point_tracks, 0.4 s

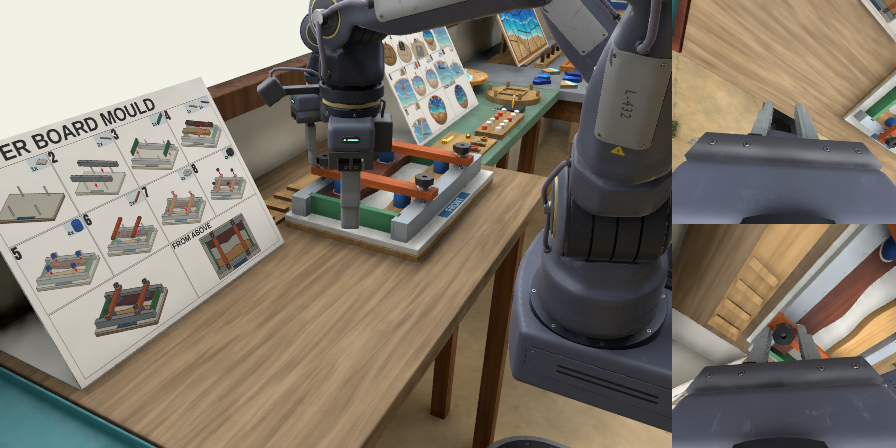R -20 -122 1151, 0 89 45, 95 -14 28, 37. L 17 -16 749, 0 89 45, 2 -45 89, 31. Base. Camera 515, 0 -89 -45
0: (323.6, 89.6, 1.097)
1: (308.9, 157.1, 1.143)
2: (339.1, 153.6, 1.159)
10: (350.3, 109.9, 0.695)
11: (349.3, 200.3, 0.772)
12: (349.1, 219.1, 0.727)
base: (0.000, 0.000, 0.000)

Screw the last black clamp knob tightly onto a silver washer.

0: (323.9, 89.3, 1.097)
1: (317.7, 160.2, 1.128)
2: (330.5, 149.9, 1.175)
